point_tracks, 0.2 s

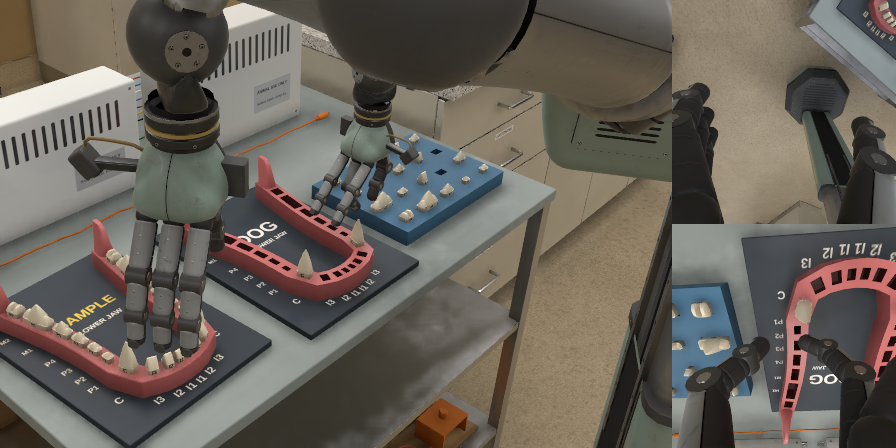R 48 -46 1488, -6 83 55, -64 39 -66, 26, tips 0 -23 145, 23 102 129, 0 21 147, -23 101 130. L -131 52 795, -5 84 54, 18 -52 83, 126, tips 0 76 145, 23 -74 147, 0 -74 147, -23 -74 147. Base. Camera 882, 5 -84 -54
0: (369.4, 132.9, 1.421)
1: (371.8, 190.9, 1.503)
2: (354.8, 201.2, 1.472)
3: (0.000, -0.023, 0.145)
4: (0.023, 0.102, 0.129)
5: (0.000, 0.021, 0.147)
6: (-0.023, 0.101, 0.130)
10: (183.4, 164.4, 0.731)
11: (213.2, 237.6, 0.856)
12: (161.5, 331.9, 0.735)
13: (0.000, 0.076, 0.145)
14: (0.023, -0.074, 0.147)
15: (0.000, -0.074, 0.147)
16: (-0.023, -0.074, 0.147)
base: (0.000, 0.000, 0.000)

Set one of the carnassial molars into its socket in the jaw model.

0: (371.7, 129.7, 1.432)
1: (372.3, 186.8, 1.516)
2: (359.0, 198.4, 1.482)
3: (0.000, -0.022, 0.145)
4: (0.023, 0.101, 0.130)
5: (0.000, 0.021, 0.146)
6: (-0.023, 0.103, 0.129)
10: (183.9, 164.3, 0.731)
11: (213.4, 237.6, 0.856)
12: (161.7, 331.8, 0.735)
